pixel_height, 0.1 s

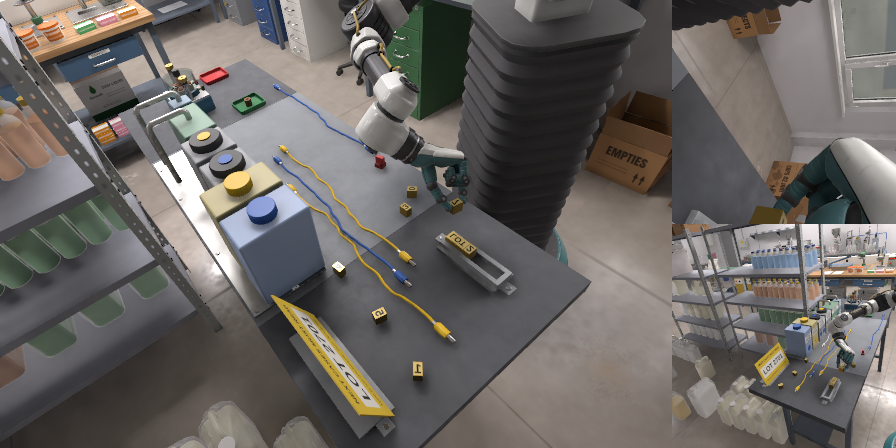R 169 582 561, 29 75 -59, 90 -1 43, 11, tips 16 27 125, 16 61 126, 7 45 63, -10 42 56, -22 42 51. Base. Camera 685, -10 74 67, 99 14 0

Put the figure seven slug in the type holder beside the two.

R454199103500500500489t501513497i502488496m500500500r500500500l500500500 B485472543
